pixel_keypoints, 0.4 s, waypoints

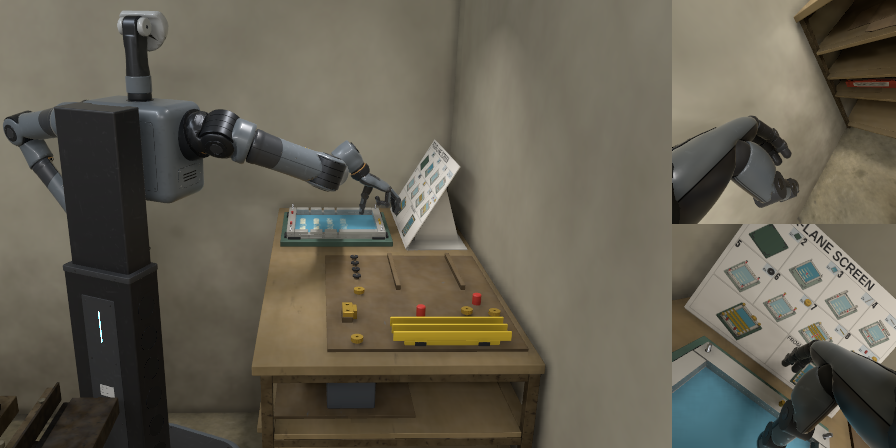R 139 -46 2198, 1 94 33, 100 -3 4, 95, tips 17 -8 123, 29 102 124, 6 105 124, -13 40 67. L -656 119 2211, -1 95 31, -40 29 -87, 30, tips 17 -24 124, 26 -70 125, 6 -70 125, -13 -41 66. Base. Camera 1597, 1 -95 -31

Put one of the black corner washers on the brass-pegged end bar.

R535428460524484458546482462t500524500i498478500m500480500r500500500 L299501500296557498308547502t500500500i500500500m500500500r500500499 B500500500
